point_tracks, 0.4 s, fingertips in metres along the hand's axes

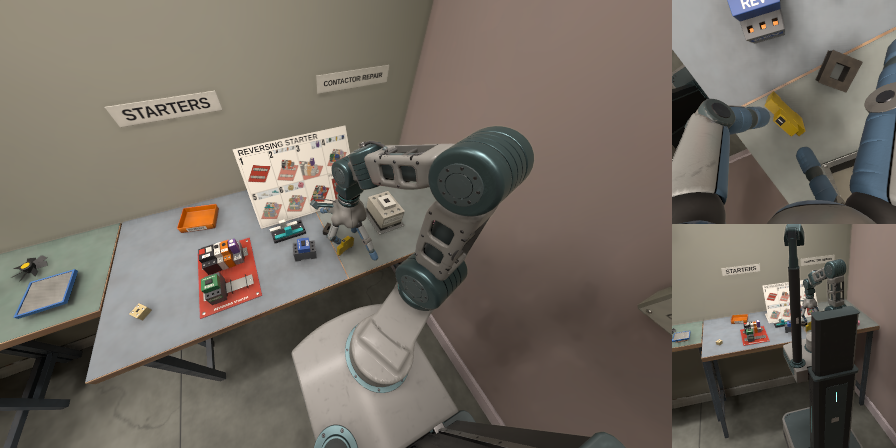R 35 34 742, 0 63 78, 76 -51 41, 49, tips 0 -34 157, 124 0 139, 0 34 157, -124 0 138. Base. Camera 696, 0 -63 -78
0: (347.0, 208.8, 0.649)
1: (337.6, 239.0, 0.728)
2: (353.1, 228.0, 0.756)
3 thumb: (0.000, -0.034, 0.157)
4 index: (0.124, 0.000, 0.139)
5 middle: (0.000, 0.034, 0.157)
6 ring: (-0.124, 0.000, 0.138)
base: (0.000, 0.000, 0.000)

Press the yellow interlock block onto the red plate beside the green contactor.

0: (346.7, 208.6, 0.650)
1: (337.4, 238.8, 0.729)
2: (352.9, 227.8, 0.758)
4 index: (0.123, 0.000, 0.138)
6 ring: (-0.123, 0.000, 0.138)
base: (0.001, 0.000, 0.000)
